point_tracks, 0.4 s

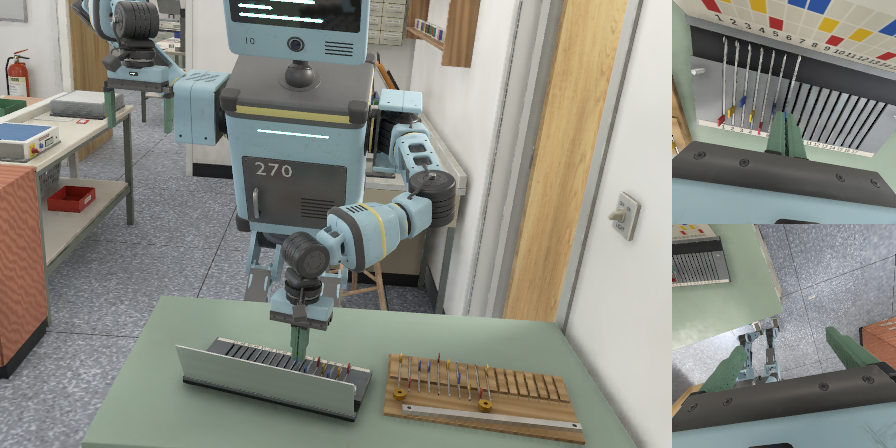R -410 -209 1334, -8 93 35, -99 -11 7, 110. L -72 250 1235, -8 93 35, -97 -16 21, 2. Base. Camera 1477, 8 -93 -35
0: (137.2, 64.6, 1.292)
1: (169.2, 126.3, 1.329)
2: (108.8, 120.1, 1.338)
10: (301.6, 297.0, 1.193)
11: (292.6, 351.3, 1.237)
12: (303.1, 353.6, 1.233)
base: (0.000, 0.000, 0.000)

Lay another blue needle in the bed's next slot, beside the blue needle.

0: (137.2, 64.6, 1.292)
1: (169.2, 126.3, 1.329)
2: (108.8, 120.2, 1.338)
10: (301.8, 301.1, 1.199)
11: (292.5, 356.4, 1.238)
12: (302.4, 358.5, 1.234)
